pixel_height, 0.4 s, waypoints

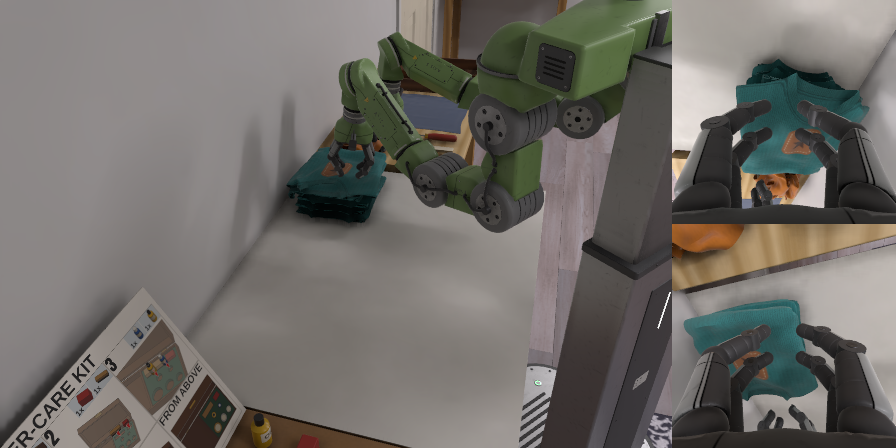R 77 783 1508, -16 99 -3, 87 13 -48, 27, tips 18 -22 147, 18 22 147, -18 22 146, -18 -21 146. L -4 776 1360, -11 99 11, -99 -12 9, 28, tips 19 22 147, 18 -22 146, -18 -22 146, -18 22 146. Base. Camera 916, -3 57 82, 100 5 0

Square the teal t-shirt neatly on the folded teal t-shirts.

R376148112506478499501t500500500i500500500m500500500r500500500 L360177114495524503499t500500499i500500500m500500500r500500500 B500500500
